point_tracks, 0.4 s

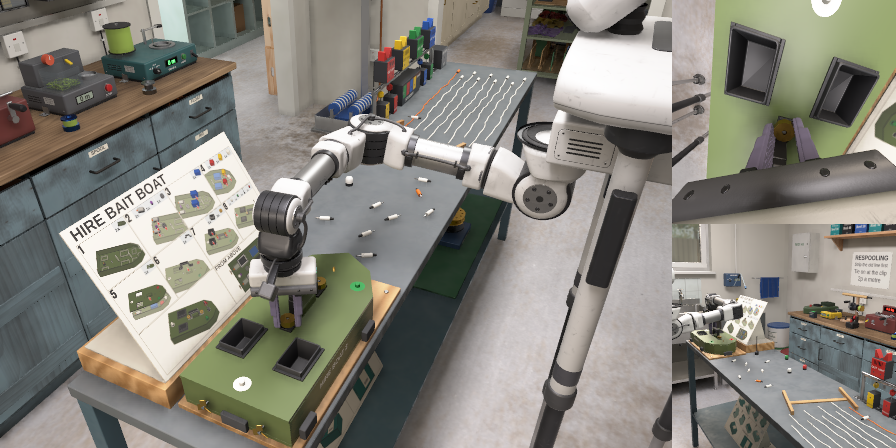R -87 170 1005, 2 84 55, -100 5 -3, 26. Base. Camera 790, -2 -84 -55
0: (281.6, 264.4, 0.940)
1: (299.6, 317.0, 1.006)
2: (273.7, 318.3, 1.005)
base: (0.000, 0.000, 0.000)

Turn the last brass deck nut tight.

0: (280.3, 263.8, 0.941)
1: (292.5, 323.8, 0.992)
2: (278.5, 310.8, 1.021)
